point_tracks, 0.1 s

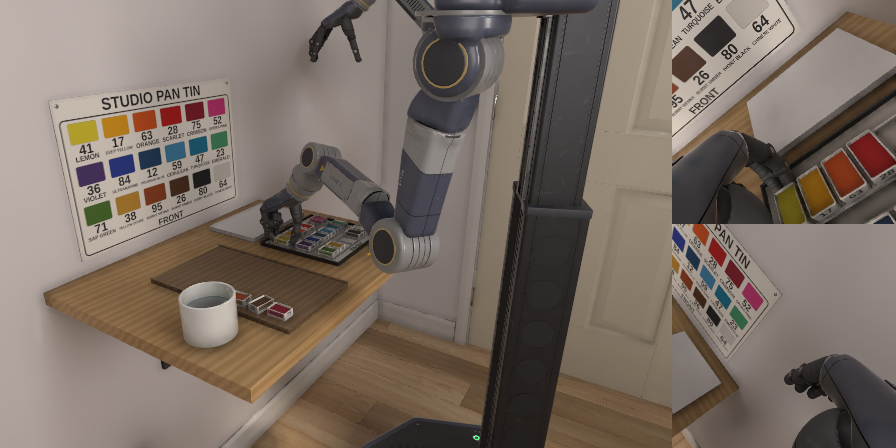R -1 -432 1304, 0 93 37, -98 -7 17, 96, tips 15 -12 123, 21 106 124, 4 106 125, -13 107 122, -28 104 102. L -124 29 1189, -2 92 39, 86 21 -47, 37, tips 15 -20 124, 23 -71 126, 6 -71 125, -10 -42 56, -22 -41 51. Base. Camera 495, 0 -93 -37
0: (334.6, 6.1, 1.260)
1: (356.9, 56.7, 1.295)
2: (312.9, 56.3, 1.314)
3: (0.015, -0.012, 0.123)
4: (0.021, 0.106, 0.124)
5: (0.004, 0.106, 0.125)
6: (-0.013, 0.107, 0.122)
7: (-0.028, 0.104, 0.102)
10: (281.3, 186.9, 1.143)
11: (292.3, 237.8, 1.176)
12: (273.0, 232.5, 1.203)
13: (0.015, -0.020, 0.124)
14: (0.023, -0.071, 0.126)
15: (0.006, -0.071, 0.125)
16: (-0.010, -0.042, 0.056)
17: (-0.022, -0.041, 0.051)
base: (0.000, 0.000, 0.000)

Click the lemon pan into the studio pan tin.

0: (334.4, 6.0, 1.259)
1: (356.7, 56.6, 1.294)
2: (312.7, 56.1, 1.314)
10: (281.5, 186.6, 1.142)
11: (293.4, 237.8, 1.174)
12: (272.7, 232.1, 1.202)
13: (0.015, -0.017, 0.124)
14: (0.023, -0.074, 0.125)
15: (0.006, -0.074, 0.125)
16: (-0.010, -0.041, 0.055)
17: (-0.021, -0.041, 0.051)
